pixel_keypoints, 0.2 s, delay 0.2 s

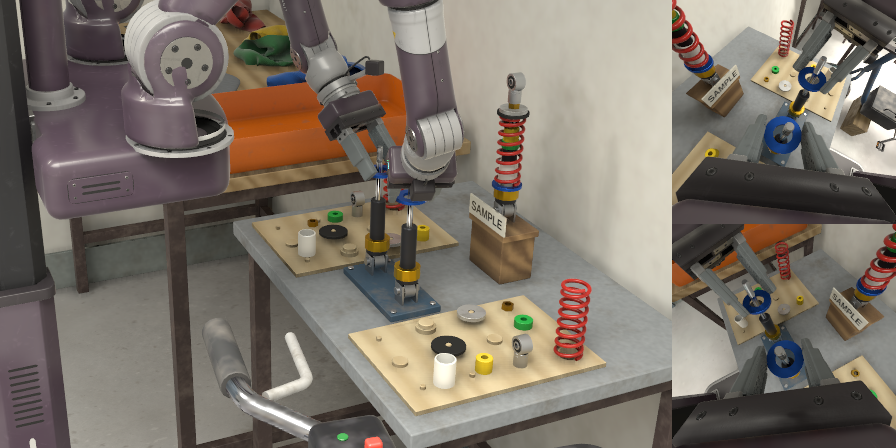R 115 -50 1622, -7 33 94, 100 -2 8, 48. L 72 -94 1711, 49 86 -17, -73 29 -62, 49. Base. Camera 840, 1 -90 -43

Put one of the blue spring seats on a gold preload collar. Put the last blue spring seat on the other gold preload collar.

R583449512554491512591490511 L506359511530458514554444510 B500500500
